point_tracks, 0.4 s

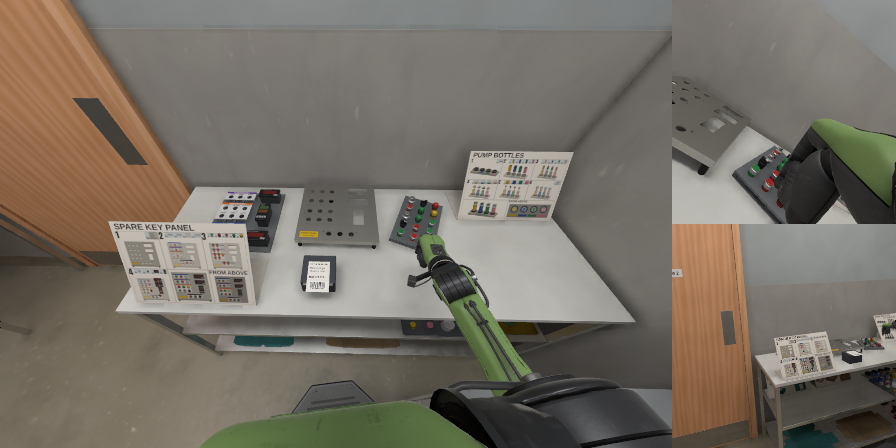R 260 89 707, 3 28 96, 10 -96 28, 0, tips 21 44 80, 17 48 125, 6 44 74, -10 40 66. Base. Camera 779, 0 -65 -76
0: (431.8, 243.7, 0.592)
1: (417.4, 254.3, 0.704)
2: (417.3, 248.0, 0.710)
3: (0.021, 0.044, 0.080)
4: (0.017, 0.048, 0.125)
5: (0.006, 0.044, 0.074)
6: (-0.010, 0.040, 0.066)
base: (0.000, 0.000, 0.000)

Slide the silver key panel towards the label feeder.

0: (398.7, 227.9, 0.678)
1: (390.6, 243.8, 0.784)
2: (390.4, 238.4, 0.792)
